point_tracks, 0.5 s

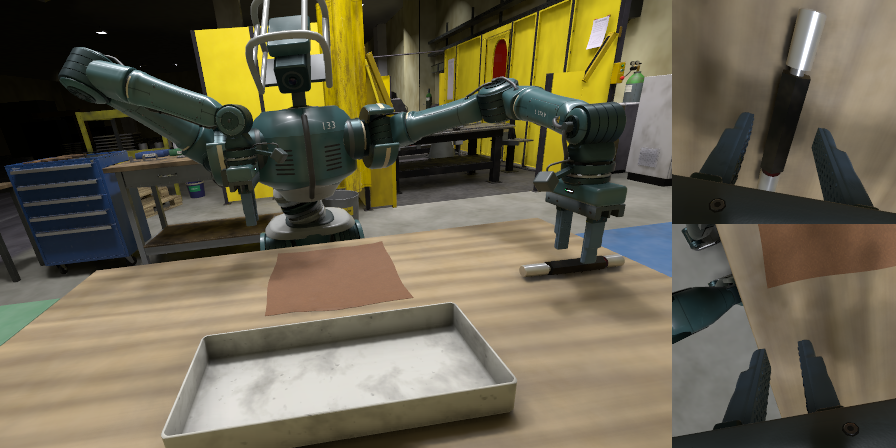R -187 -13 740, 9 94 32, 9 31 -94, 25. L 415 43 578, 9 94 32, -8 -32 94, 50. Base. Camera 1172, -9 -94 -33
0: (241.5, 163.0, 0.701)
1: (252.6, 214.0, 0.761)
2: (249.6, 220.0, 0.719)
10: (583.8, 180.0, 0.539)
11: (558.9, 240.4, 0.611)
12: (589.9, 256.1, 0.545)
base: (0.000, 0.000, 0.000)

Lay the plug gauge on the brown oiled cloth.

0: (241.6, 162.9, 0.701)
1: (252.6, 214.0, 0.761)
2: (249.6, 219.9, 0.719)
10: (580.3, 199.5, 0.552)
11: (556.2, 256.4, 0.624)
12: (586.3, 273.7, 0.557)
